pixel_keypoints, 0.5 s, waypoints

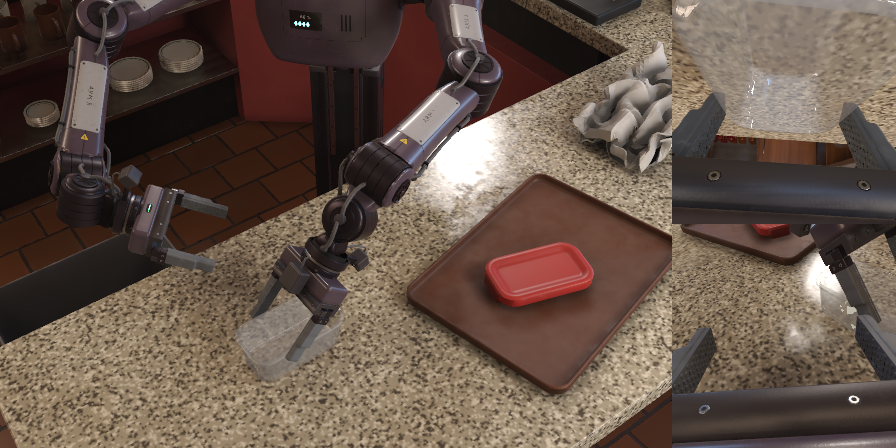R -193 21 1287, 95 27 17, -6 69 -72, 110. L -89 161 1223, -52 82 24, 58 55 -60, 89. Camera 1023, -2 -72 -69

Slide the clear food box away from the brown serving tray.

R303488500 L481563500464701495418618505
